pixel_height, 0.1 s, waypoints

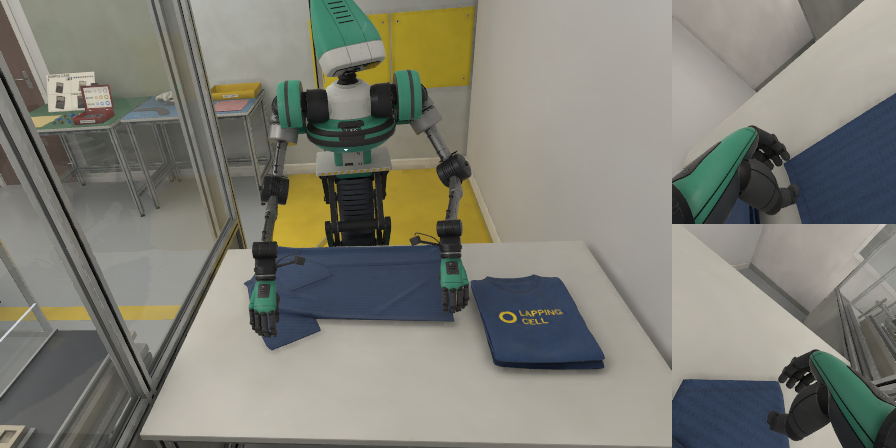R -257 921 944, 1 100 0, -8 0 -100, 41, tips 15 19 124, 21 75 125, 4 75 125, -12 75 122, -28 77 110. L 250 926 998, 0 100 0, 7 0 100, 34, tips 15 -22 124, 21 -72 125, 4 -72 125, -12 -72 122, -28 -74 109. Base. Camera 977, -4 53 85, 100 8 0

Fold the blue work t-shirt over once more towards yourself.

R274325055500500500501t500500500i500500500m500500500r500502500l500501500 L446302051500500500499t500500500i500500500m500500500r500500500l500500500 B500500500
